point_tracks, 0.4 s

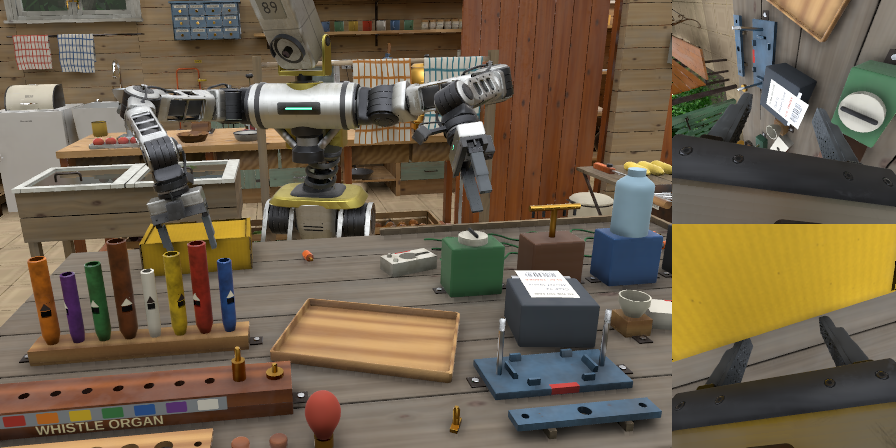R -305 51 1198, 23 93 30, 96 -26 6, 79. L 257 -49 1006, 14 91 -39, 5 39 92, 70. Base. Camera 469, -2 -95 -30
0: (173.5, 193.7, 1.162)
1: (168.5, 252.9, 1.195)
2: (213.9, 240.9, 1.201)
10: (463.6, 138.1, 1.053)
11: (474.8, 205.9, 1.047)
12: (484.1, 183.8, 0.964)
base: (0.000, 0.000, 0.000)

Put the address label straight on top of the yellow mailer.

0: (173.6, 193.8, 1.162)
1: (168.5, 253.0, 1.195)
2: (214.0, 240.9, 1.201)
10: (501.3, 162.5, 1.038)
11: (515.3, 231.0, 1.028)
12: (527.1, 209.0, 0.946)
